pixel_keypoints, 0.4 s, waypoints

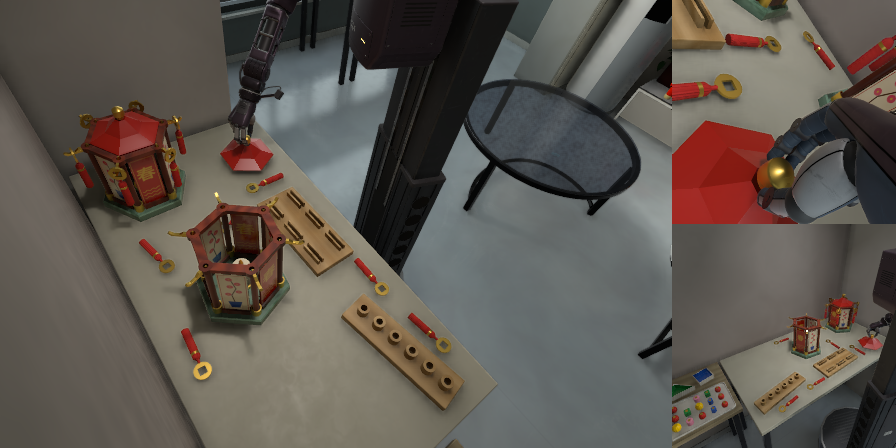R -276 -263 1214, -12 61 79, -40 70 -60, 19, tips 12 23 105, 21 55 106, 5 55 105, -8 33 50, -18 33 45. Base. Camera 910, 12 -61 -78

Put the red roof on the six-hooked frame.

R405288447410338448407345454t501512496i498492498m500495498r500501498l500501498 B500500500
